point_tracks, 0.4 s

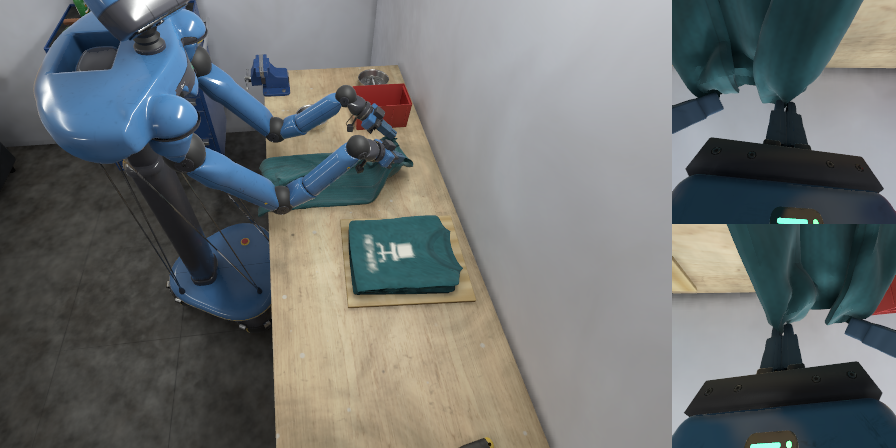R 224 -234 1335, 70 2 72, -49 -72 50, 4. L 208 -334 1405, 78 51 36, 25 -78 57, 3. Base. Camera 1991, 3 -58 -81
0: (377.5, 151.5, 1.248)
1: (400.3, 159.0, 1.329)
2: (396.4, 154.8, 1.340)
10: (366.8, 113.4, 1.362)
11: (391.4, 131.4, 1.412)
12: (390.4, 135.4, 1.398)
base: (0.000, 0.000, 0.000)

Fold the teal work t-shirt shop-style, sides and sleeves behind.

0: (367.8, 144.2, 1.216)
1: (392.1, 151.4, 1.295)
2: (388.9, 147.8, 1.305)
10: (357.4, 105.8, 1.331)
11: (383.5, 123.9, 1.378)
12: (382.6, 127.4, 1.366)
